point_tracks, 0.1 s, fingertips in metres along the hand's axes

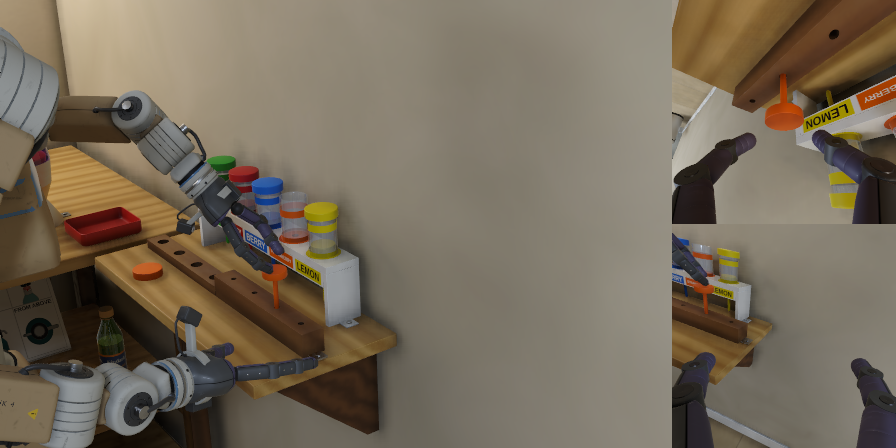R -93 173 1297, 64 -10 76, 77 4 -64, 126, tips 0 -74 146, 0 74 147. L -102 51 1564, 67 72 15, 18 -36 91, 53, tips 0 35 146, 0 -35 146. Base. Camera 741, -4 -93 -36
0: (194.8, 375.5, 1.205)
1: (224.5, 348.8, 1.344)
2: (305.7, 363.1, 1.250)
3 thumb: (0.000, -0.074, 0.146)
4 index: (0.000, 0.074, 0.147)
10: (216.9, 199.8, 1.546)
11: (275.4, 246.3, 1.598)
12: (264.0, 264.7, 1.531)
13 thumb: (0.000, 0.035, 0.146)
14 index: (0.000, -0.035, 0.146)
base: (0.000, 0.000, 0.000)

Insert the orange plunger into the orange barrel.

0: (195.0, 375.6, 1.206)
1: (224.6, 348.9, 1.344)
2: (305.8, 363.1, 1.250)
10: (218.0, 211.2, 1.553)
11: (276.4, 256.9, 1.605)
12: (265.2, 275.7, 1.538)
14 index: (0.000, -0.034, 0.146)
